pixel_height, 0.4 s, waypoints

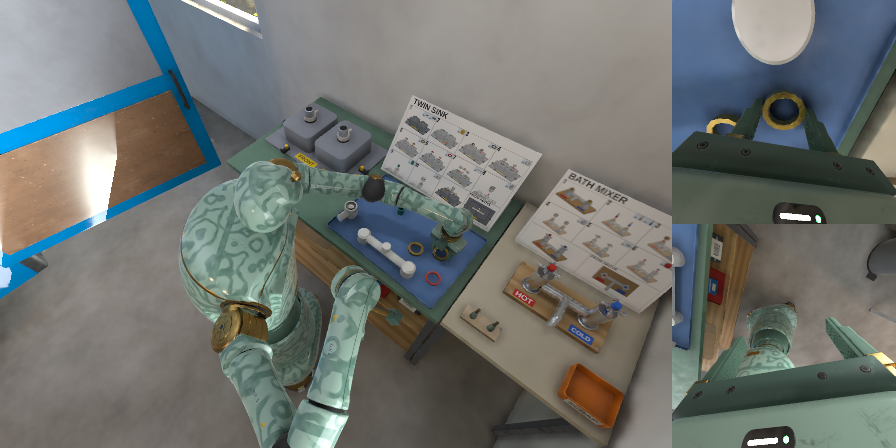R 21 775 235, 0 100 0, -10 0 -100, 110. L 361 1046 579, 0 100 0, 64 0 -76, 56. Base. Camera 1067, -2 83 56, 100 3 0

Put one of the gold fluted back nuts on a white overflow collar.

R352323292 L438238065500500500491 B501499500
